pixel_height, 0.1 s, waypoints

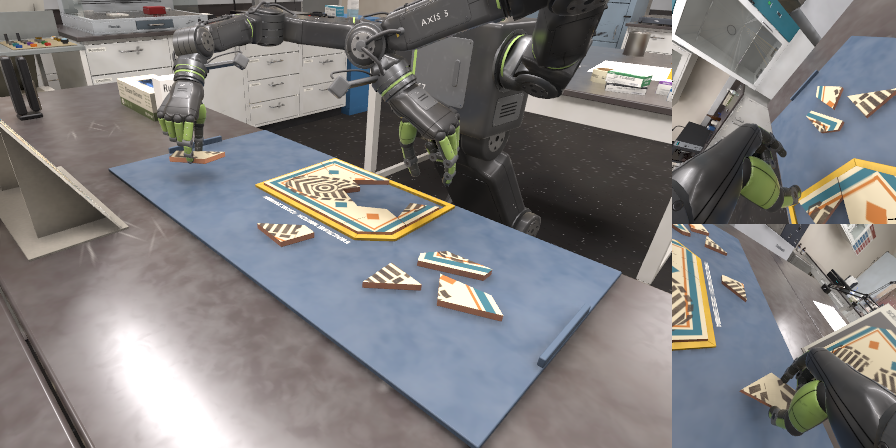R -281 333 868, -1 100 -3, -6 -3 -100, 23, tips 15 21 124, 16 71 125, 7 45 63, -10 43 56, -22 42 51. L 162 286 679, 21 97 10, -71 9 69, 29, tips 15 -16 125, 16 -77 126, 6 -44 74, -10 -40 66, -22 -39 60. Base. Camera 399, 1 49 87, 100 -2 0

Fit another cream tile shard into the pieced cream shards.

R247157069494541500486t501514497i502486497m500500500r500499500l500500500 L468196121497552511499t499500500i500500500m500500500r500500500l500500500 B500500500
